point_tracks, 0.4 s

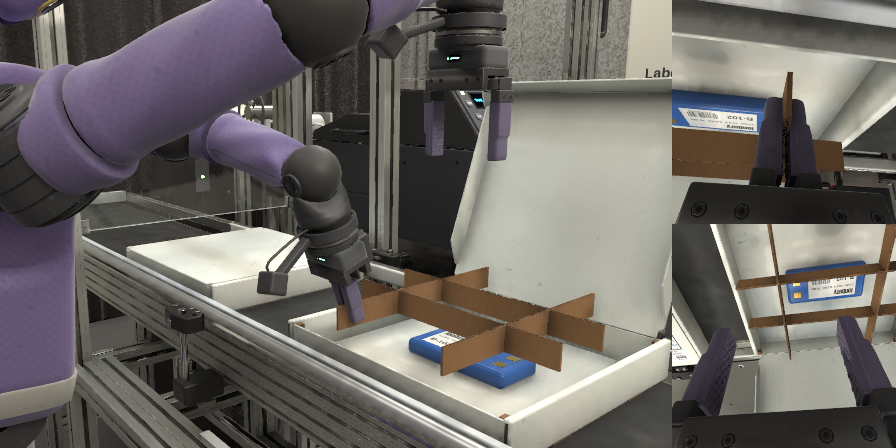R 126 -77 628, 0 98 19, -63 -15 76, 68. L 19 104 766, 26 89 38, -63 -15 76, 2. Camera 326, 0 -98 -19
0: (468.1, 17.3, 0.606)
1: (500.5, 147.2, 0.595)
2: (430.3, 142.5, 0.662)
10: (325.0, 220.8, 0.720)
11: (345.2, 307.5, 0.775)
12: (357.2, 312.2, 0.758)

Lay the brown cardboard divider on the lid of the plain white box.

0: (467.8, 17.2, 0.606)
1: (500.4, 147.1, 0.595)
2: (430.2, 142.5, 0.662)
10: (316.3, 200.7, 0.709)
11: (337.9, 290.4, 0.762)
12: (348.7, 294.4, 0.747)
